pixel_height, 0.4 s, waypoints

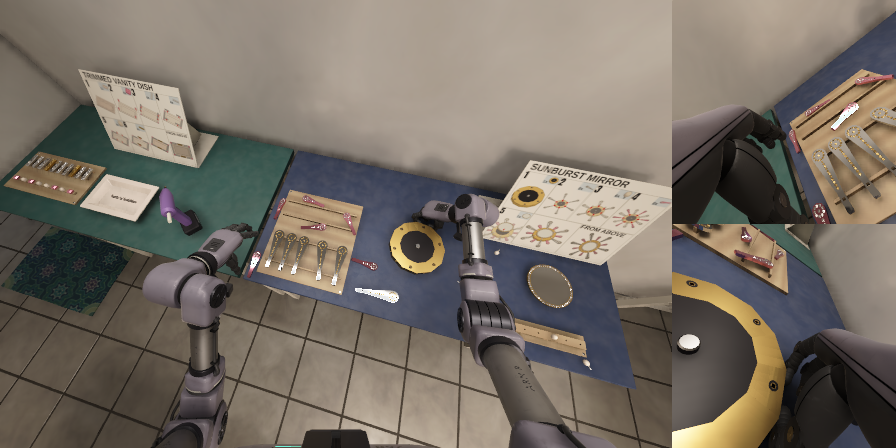R 338 787 352, 0 100 0, -82 0 58, 11, tips 14 28 108, 23 65 109, 5 43 74, -11 40 66, -27 38 60. L -260 615 191, 4 99 13, -26 14 -96, 96, tips 15 12 123, 26 -105 124, 5 -106 125, -16 -106 122, -40 -102 103. Base. Head 0 66. Camera 786, 0 91 41, 100 0 0

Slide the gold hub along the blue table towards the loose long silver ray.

R421228000500500500499t502500500i500500500m500499500r500500500l500500500 L244251171500500500500t500500500i500500500m500500500 B500500500
